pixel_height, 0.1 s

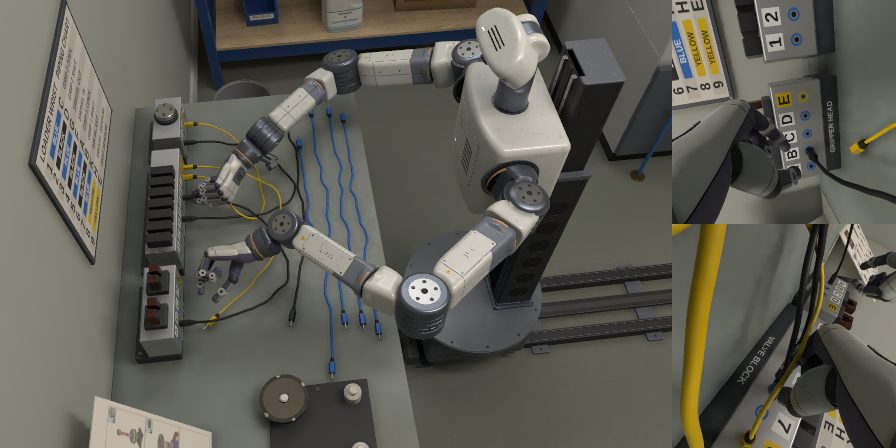R -358 1260 956, -95 31 -7, 12 14 -98, 0, tips 16 38 124, 16 57 125, 6 45 62, -10 43 56, -22 41 51. L -287 1214 664, -42 55 -72, 89 9 -45, 10, tips 15 -30 125, 15 -65 126, 7 -44 74, -10 -40 66, -22 -39 60. Base. Camera 1322, -1 82 57, 100 2 0

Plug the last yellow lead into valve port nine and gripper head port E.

R195194064500500500500t500510497i502489496m500500500r500500500l500500500 L210294099500501500501t500500500i500499500m500500499r500500500l500501499
